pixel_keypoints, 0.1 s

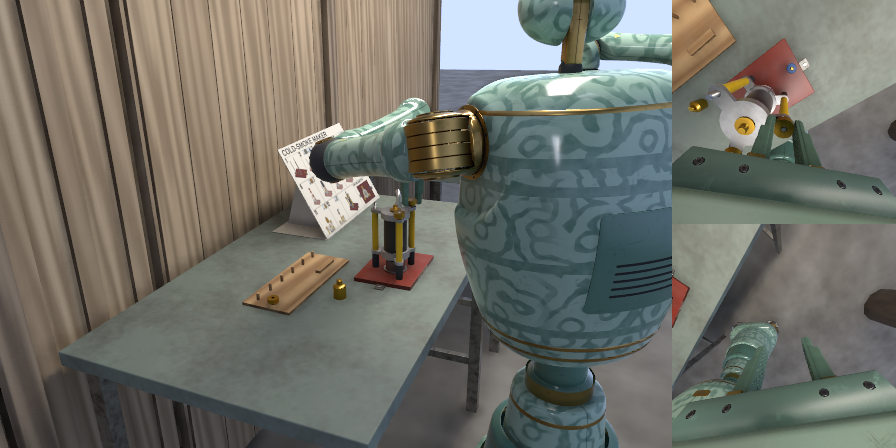R 608 -231 1445, 4 94 35, 89 -19 41, 48. L 190 -61 1448, 3 93 36, 95 -14 28, 25. Base. Camera 654, -4 -93 -36

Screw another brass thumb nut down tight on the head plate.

R745289499 L576393500578463494571462505 B500500500
